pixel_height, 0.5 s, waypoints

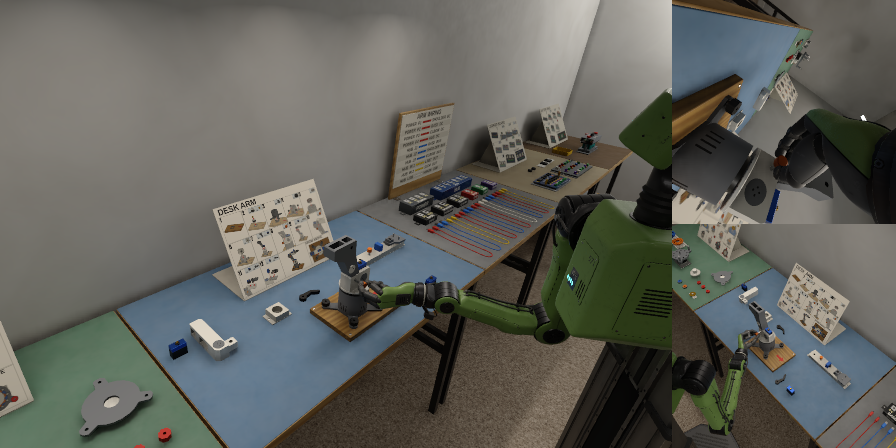R 123 682 941, -72 2 70, -70 -1 -72, 10, tips 15 32 124, 24 58 125, 6 56 125, -10 43 55. Base. Camera 826, 3 46 89, 100 -6 0

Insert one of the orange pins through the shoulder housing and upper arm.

R360282144500500500490t500510497i499494498m500494497r500500500 B500500500
